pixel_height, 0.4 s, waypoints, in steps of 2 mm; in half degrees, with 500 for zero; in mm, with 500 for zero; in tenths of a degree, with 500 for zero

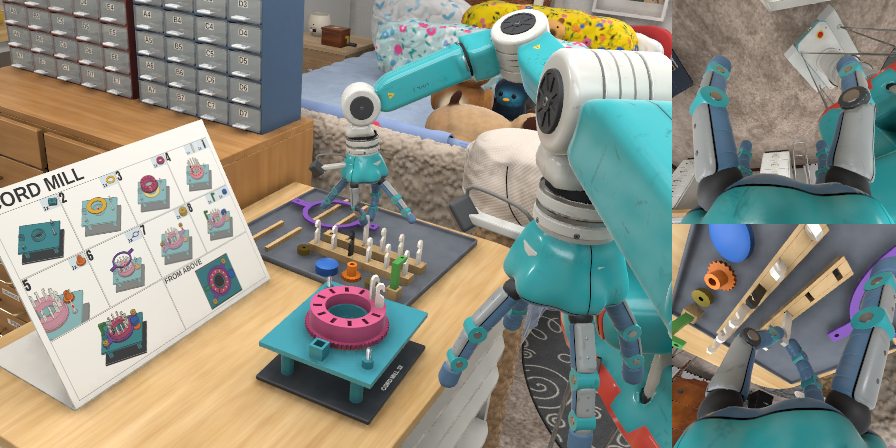R 88 570 1191, 12 99 -8, 55 0 83, 7, tips 0 -9 123, 94 0 110, 0 11 123, -94 0 110. L 178 335 439, 0 100 0, -9 0 100, 126, tips 0 73 123, 73 0 123, 0 -73 123, -73 0 123. Base. Camera 1380, 2 44 90, 100 -5 0

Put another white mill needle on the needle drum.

R369198434500476500493t500513493i491500506m500483490r508500506 L542371522 B500500500
